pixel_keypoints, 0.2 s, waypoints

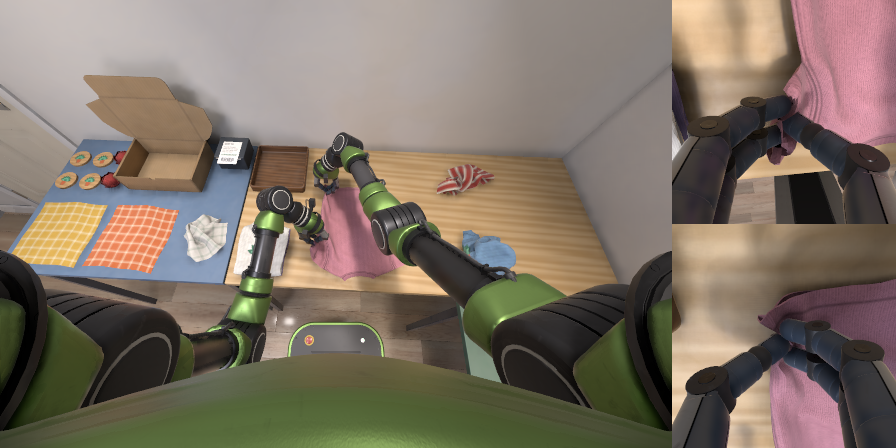R -35 -134 979, 0 45 89, 100 0 0, 0, tips 0 -4 145, 12 6 146, -12 6 146. L -69 51 840, 9 45 89, 98 12 -16, 0, tips 0 6 144, 12 -3 146, -12 -2 146. Base. Head 0 63. Camera 852, 0 -45 -89

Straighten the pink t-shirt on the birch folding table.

R491415494t500530480i500476487m500478488 L477495486488520487482519487t500474484i500522488m500523486 B500500500
